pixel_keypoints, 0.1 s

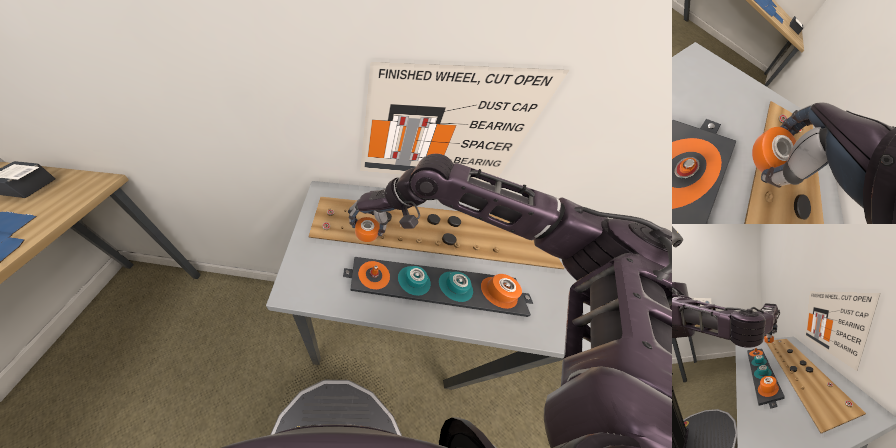R 75 7 546, 0 65 76, -89 -35 30, 52, tips 13 5 104, 20 70 105, 6 69 105, -8 34 50, -18 33 45. Base. Camera 1362, 0 -66 -75

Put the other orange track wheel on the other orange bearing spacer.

R545475419548538435524524428t501518499i499490499m500491498r500500499l500501498 B500500500
